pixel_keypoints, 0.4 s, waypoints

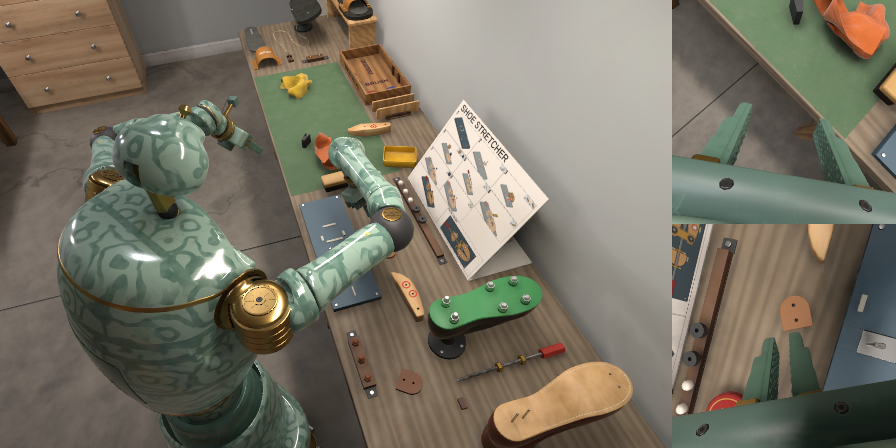R 114 -16 1218, 42 78 47, -71 60 -36, 12. L -261 -241 1374, 41 19 89, 77 46 -45, 60. Base. Camera 1015, -4 -66 -75

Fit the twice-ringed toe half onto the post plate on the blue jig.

R523436500 L390360500 B527583361
